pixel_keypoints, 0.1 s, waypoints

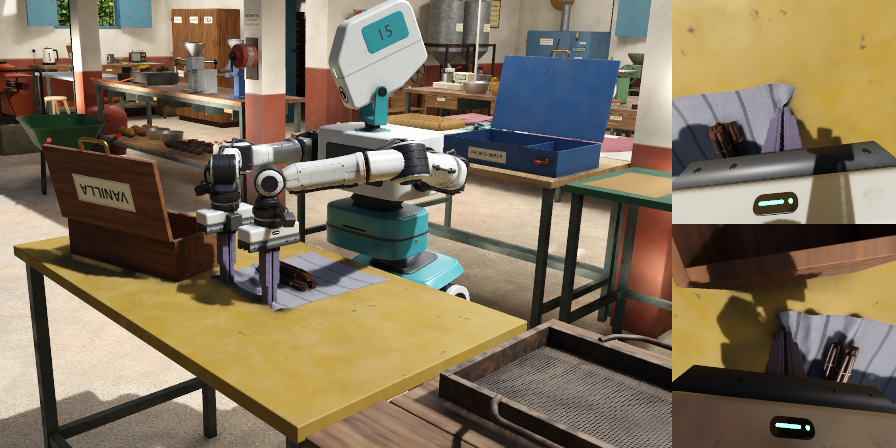R -255 123 1661, -2 96 27, 75 -16 64, 3. L -144 159 1537, -2 96 26, -75 16 -64, 3. Base. Camera 1379, 2 -96 -27

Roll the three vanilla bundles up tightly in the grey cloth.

R390504501386580499396576502 L432531500428613498438608501 B500500500
